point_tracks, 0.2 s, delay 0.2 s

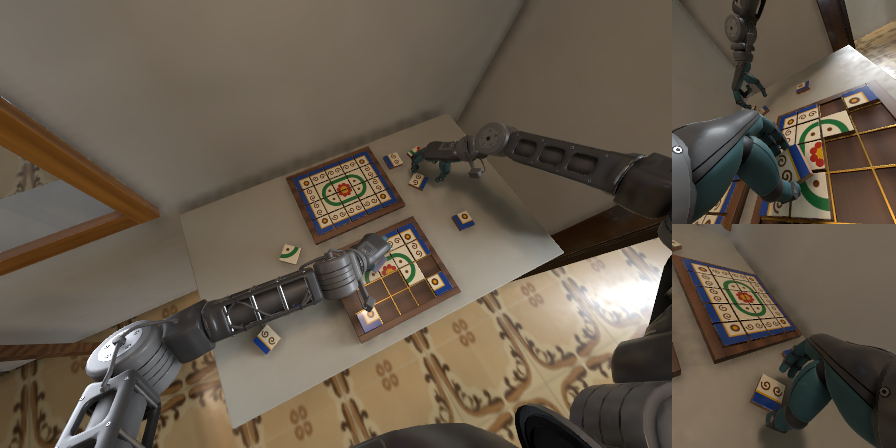R 278 -155 798, 1 41 91, -83 -50 23, 58, tips 15 10 124, 23 83 125, 6 83 125, -10 40 66. L 101 93 695, 11 32 94, -66 73 -17, 46, tips 15 -16 125, 24 -77 125, 6 -77 125, -10 -42 58. Base. Head -19 67. Camera 733, 0 -39 -92
0: (440.1, 145.8, 0.688)
1: (437.7, 178.3, 0.789)
2: (414.3, 166.5, 0.807)
3: (0.015, 0.010, 0.124)
4: (0.023, 0.083, 0.125)
5: (0.006, 0.083, 0.125)
6: (-0.010, 0.040, 0.066)
10: (374.3, 247.6, 0.582)
11: (365.1, 267.3, 0.690)
12: (380.9, 248.5, 0.701)
13: (0.015, -0.016, 0.125)
14: (0.024, -0.077, 0.125)
15: (0.006, -0.077, 0.125)
16: (-0.010, -0.042, 0.058)
base: (0.000, 0.000, 0.000)
head: (-0.333, 1.169)

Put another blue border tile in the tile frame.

0: (436.4, 125.6, 0.718)
1: (432.5, 160.8, 0.817)
2: (413.1, 146.0, 0.839)
3: (0.015, 0.009, 0.124)
4: (0.023, 0.084, 0.125)
5: (0.006, 0.084, 0.125)
10: (409.7, 267.9, 0.565)
11: (396.7, 282.0, 0.675)
12: (412.7, 270.4, 0.678)
13: (0.014, -0.024, 0.124)
14: (0.024, -0.073, 0.125)
15: (0.007, -0.074, 0.125)
16: (-0.010, -0.043, 0.057)
